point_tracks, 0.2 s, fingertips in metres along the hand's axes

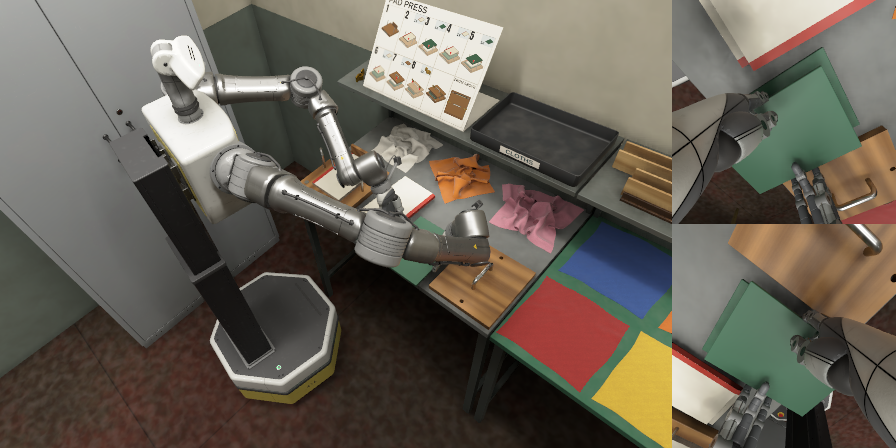R 274 29 1418, -61 -25 75, 34 78 53, 23, tips 30 104 101, 29 160 98, 6 128 133, -19 162 98. L 245 0 1448, 73 64 -22, 17 -49 -86, 21, tips 30 -105 101, 29 -156 103, 6 -128 133, -19 -160 101. Base. Camera 2050, -14 -64 -76
0: (456.5, 243.4, 1.327)
1: (423.1, 226.9, 1.406)
2: (426.4, 237.8, 1.429)
3 thumb: (0.030, 0.104, 0.101)
4 index: (0.029, 0.160, 0.098)
5 middle: (0.006, 0.128, 0.133)
6 ring: (-0.019, 0.162, 0.098)
10: (384.3, 198.7, 1.475)
11: (415.6, 219.7, 1.431)
12: (411.4, 226.1, 1.466)
13 thumb: (0.030, -0.105, 0.101)
14 index: (0.029, -0.156, 0.103)
15 middle: (0.006, -0.128, 0.133)
16 ring: (-0.019, -0.160, 0.101)
base: (0.000, 0.000, 0.000)

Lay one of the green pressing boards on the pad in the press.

0: (453.3, 236.4, 1.321)
1: (419.9, 219.7, 1.399)
2: (422.8, 230.1, 1.421)
4 index: (0.029, 0.155, 0.104)
6 ring: (-0.019, 0.156, 0.106)
10: (382.7, 193.0, 1.464)
11: (414.4, 213.3, 1.418)
12: (410.6, 219.9, 1.452)
13 thumb: (0.031, -0.104, 0.101)
14 index: (0.029, -0.155, 0.104)
16 ring: (-0.020, -0.153, 0.108)
